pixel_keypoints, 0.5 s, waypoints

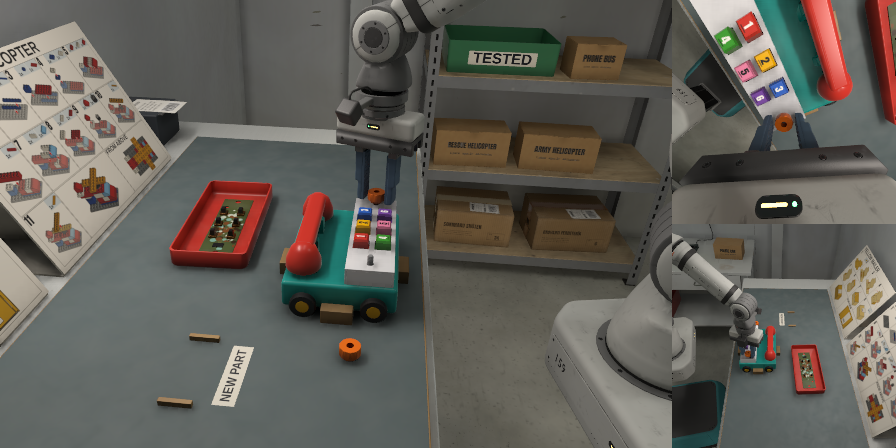R 59 -46 822, -1 87 49, -90 -23 38, 31. Camera 464, 2 -87 -49

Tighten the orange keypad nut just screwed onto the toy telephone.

R543332500552456503527447497
